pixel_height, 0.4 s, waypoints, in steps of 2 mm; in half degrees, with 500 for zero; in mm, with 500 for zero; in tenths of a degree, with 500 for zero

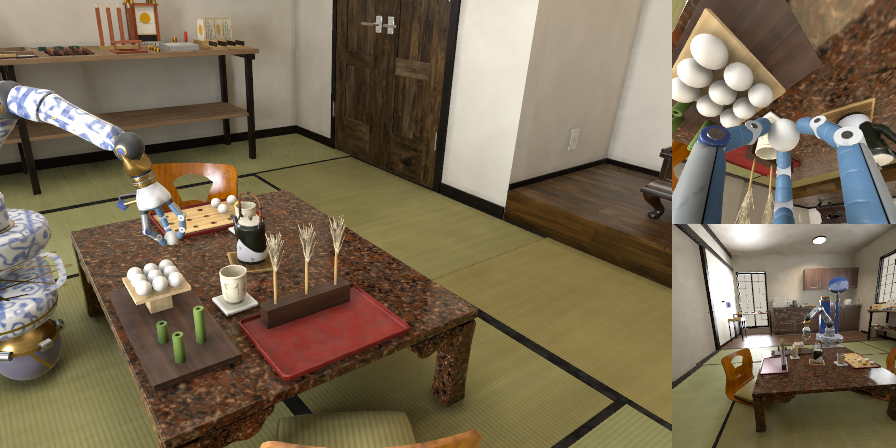R -427 597 1253, 32 95 -2, 56 -17 81, 34, tips 0 -25 146, 22 12 146, -22 12 146. Base. Camera 1099, 1 40 91, 100 -2 0

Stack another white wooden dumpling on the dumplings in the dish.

R161257240500511501485t500503499i495498498m504498498 B500500500
